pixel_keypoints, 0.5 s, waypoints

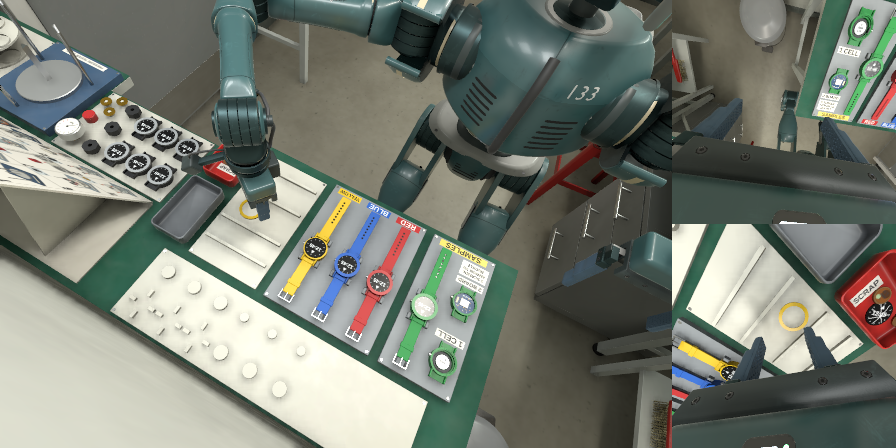R -148 -43 658, -9 45 89, -44 -82 37, 55. L 387 105 486, -9 46 88, -85 -49 17, 110. Base. Camera 622, 9 -46 -88

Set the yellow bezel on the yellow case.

R406414554421491547408445545 L857567500
